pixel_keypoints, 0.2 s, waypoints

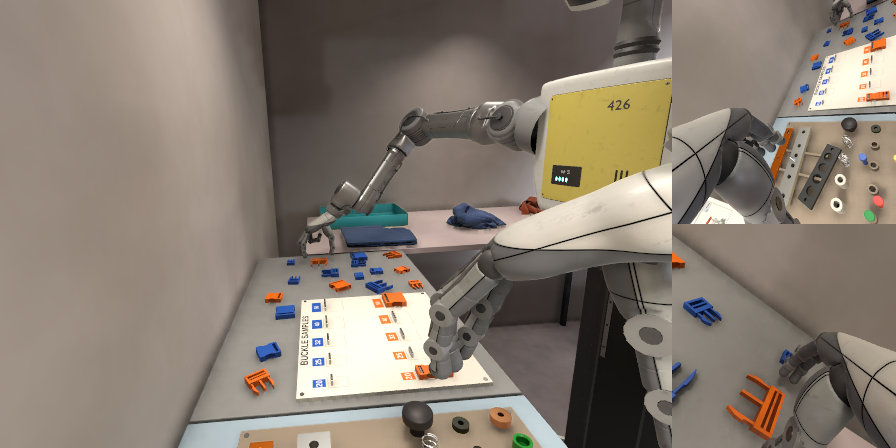R -63 102 1238, 4 97 23, -100 5 -3, 76, tips 11 5 134, 26 97 135, 7 97 135, -11 43 71. L 139 103 226, 4 97 23, 74 13 -66, 104, tips 9 10 133, 25 -112 135, 6 -113 135, -11 -113 131. Base. Camera 1224, -4 -97 -23

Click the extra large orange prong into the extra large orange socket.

R480497501494545501470547502t501505500i500495500m500495500r500500499 L734462501 B500500500
